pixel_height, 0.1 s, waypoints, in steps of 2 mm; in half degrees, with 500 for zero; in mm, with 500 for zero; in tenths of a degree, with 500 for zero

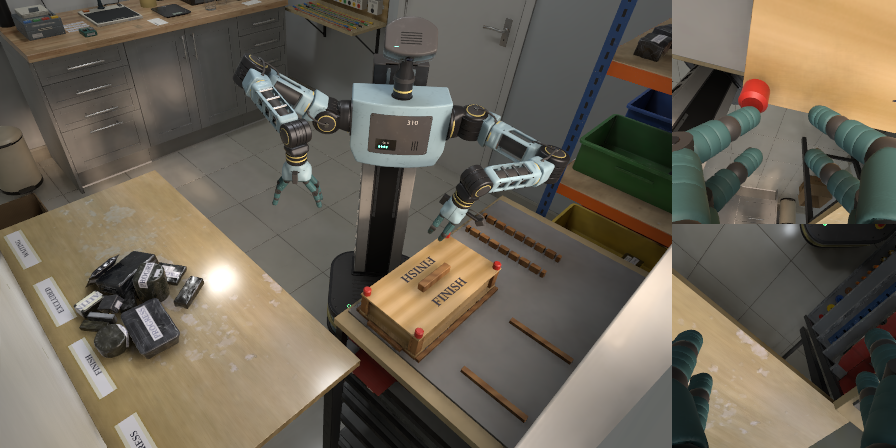R -88 845 1089, 0 100 0, 100 0 -5, 112, tips 19 -66 131, 19 66 131, -19 66 131, -19 -66 131. L 341 917 1048, -25 95 19, -53 3 -84, 33, tips 19 25 131, 19 -24 128, -19 -25 131, -19 24 131. Base. Camera 1850, 2 65 76, 100 -3 0

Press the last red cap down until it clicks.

R297198503500500500500 L437231460499500505501t500500500i500498505m500501500r500500500 B500500501
